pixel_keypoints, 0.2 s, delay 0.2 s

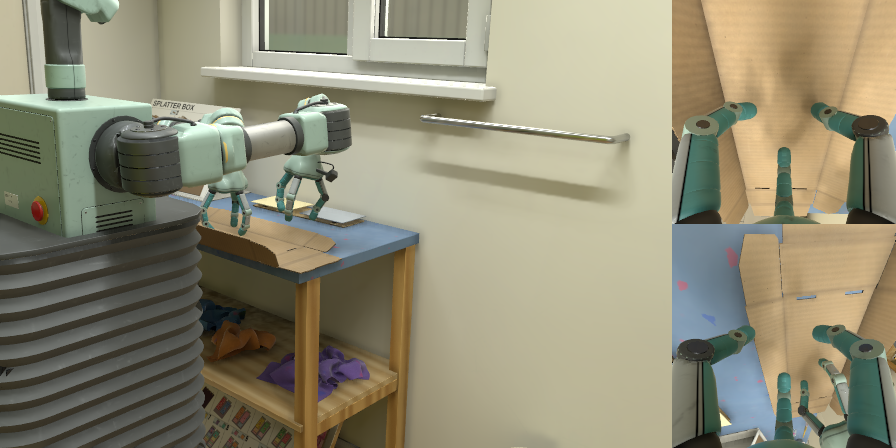R -98 -29 1666, -22 95 23, -94 -14 -33, 74, tips 0 -45 147, 39 22 147, -39 23 146. L -259 6 1699, -3 97 26, 15 -25 96, 70, tips 0 43 146, 37 -22 147, -37 -21 147. Base. Camera 483, 2 -97 -26

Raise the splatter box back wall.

R482424525485501521447487516t500500500i500500500m500500500 L390430497391495499390511495t500500500i500500500m500500499 B500500500
